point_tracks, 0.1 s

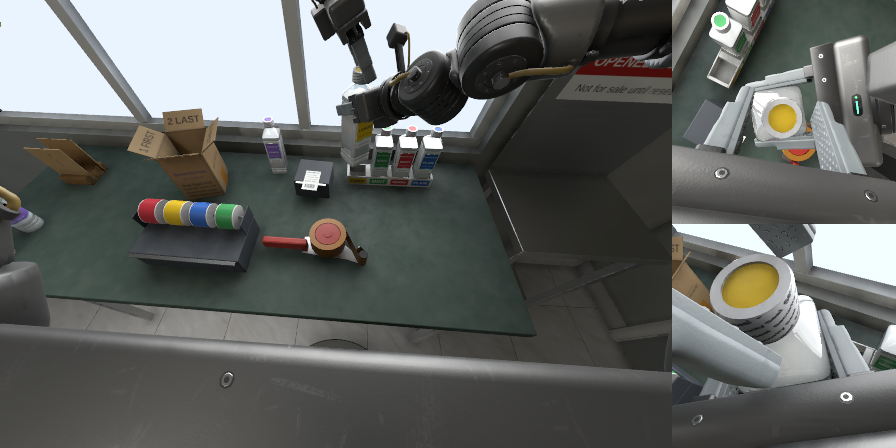R 38 -255 495, -48 -32 82, 84 -45 31, 53. L 53 -289 423, 45 41 79, 21 81 -54, 50. Base. Camera 1424, 0 -56 -83
0: (390.1, 97.6, 0.397)
1: (338.5, 109.6, 0.484)
2: (366.1, 99.6, 0.506)
10: (333.9, -14.0, 0.327)
11: (369.1, 74.9, 0.404)
12: (358.5, 58.0, 0.441)
base: (0.000, 0.000, 0.000)

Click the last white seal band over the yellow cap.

0: (390.5, 96.6, 0.395)
1: (340.6, 108.0, 0.483)
2: (364.5, 99.4, 0.503)
10: (329.6, -26.0, 0.317)
11: (366.6, 67.6, 0.393)
12: (355.9, 51.0, 0.431)
